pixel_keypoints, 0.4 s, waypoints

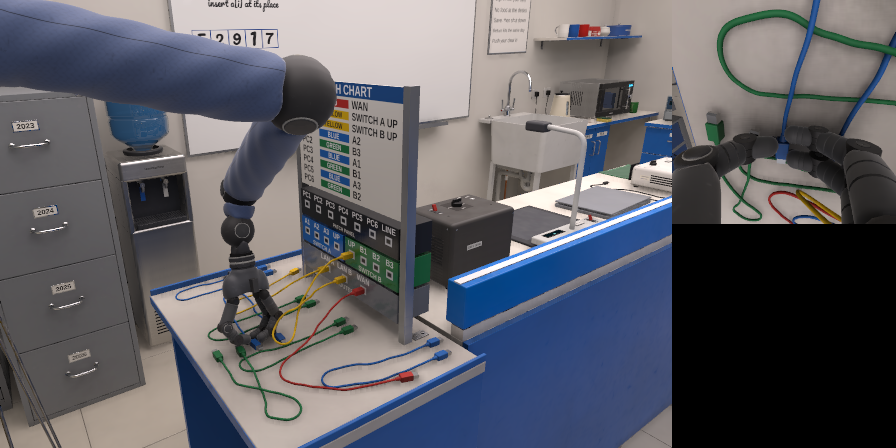R -193 275 1174, 12 99 7, 77 -14 62, 7, tips 0 -18 158, 15 10 160, -15 14 159. Base. Camera 1464, -2 -94 -34

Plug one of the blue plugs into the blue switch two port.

R410599500413676502421672498t500506497i500495497m500497499
